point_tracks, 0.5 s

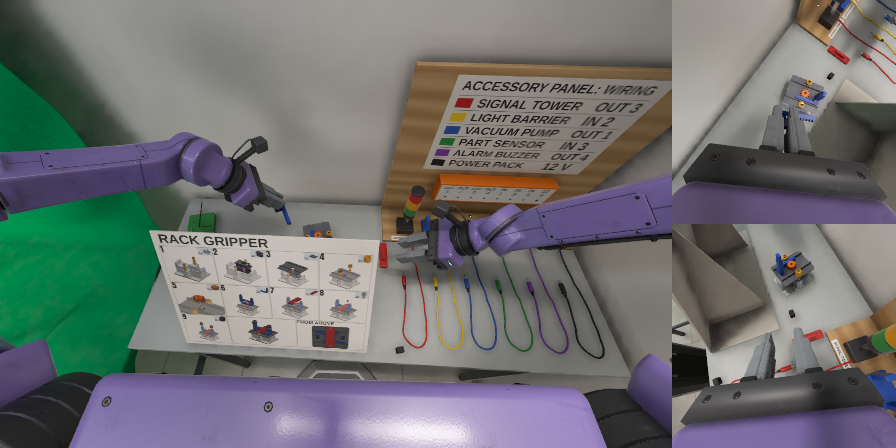R 155 61 613, -69 24 69, 24 -82 52, 28. L -139 -55 637, 50 27 82, 39 78 -49, 9. Base. Head 1 58. Camera 1537, 0 -54 -84
0: (455.5, 239.5, 0.531)
1: (401.9, 259.2, 0.601)
2: (404.1, 240.6, 0.626)
10: (235.2, 179.3, 0.538)
11: (277.9, 204.4, 0.629)
12: (274.5, 195.4, 0.644)
base: (0.000, 0.000, 0.000)
head: (0.026, 1.004)

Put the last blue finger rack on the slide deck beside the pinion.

10: (267.3, 195.7, 0.606)
11: (301.9, 218.7, 0.692)
12: (300.9, 212.4, 0.703)
